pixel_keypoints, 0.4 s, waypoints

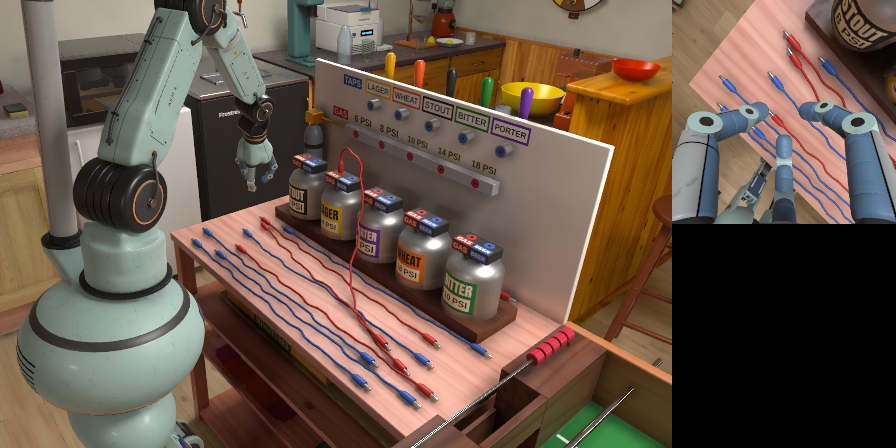R -222 -120 1567, -10 67 73, 81 49 -34, 35, tips 0 -26 146, 22 13 147, -22 13 147. Base. Camera 844, 3 -88 -47

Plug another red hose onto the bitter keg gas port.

R433449547419464552429486558t500500500i500500500m500500500 B500500500
